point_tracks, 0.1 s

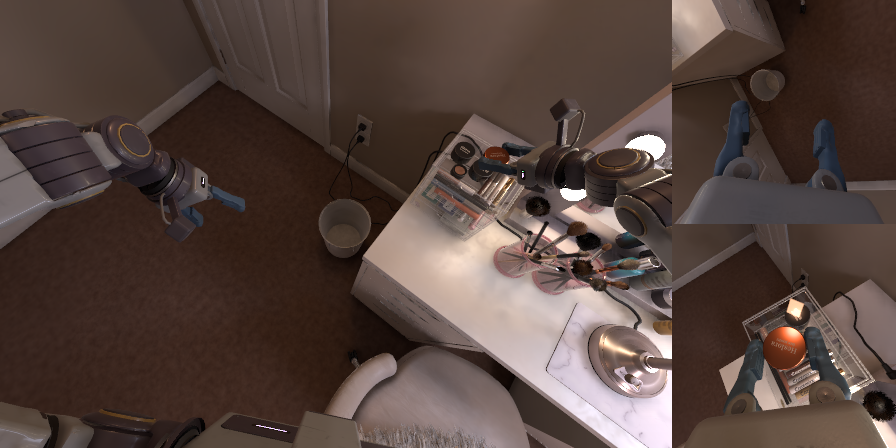R 307 -127 510, -38 -37 85, 85 -50 16, 44. L -209 -22 474, 30 37 88, -94 30 19, 72. Base. Camera 1413, 0 -36 -93
0: (567.7, 168.2, 0.408)
1: (484.4, 163.6, 0.505)
2: (509.8, 148.0, 0.515)
10: (156.0, 174.2, 0.368)
11: (194.3, 218.4, 0.482)
12: (238.9, 202.4, 0.465)
base: (0.000, 0.000, 0.000)

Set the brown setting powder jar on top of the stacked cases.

0: (557.8, 171.8, 0.437)
1: (483.1, 161.0, 0.530)
2: (503.3, 149.8, 0.540)
10: (155.9, 174.1, 0.368)
11: (194.3, 218.4, 0.482)
12: (238.8, 202.3, 0.465)
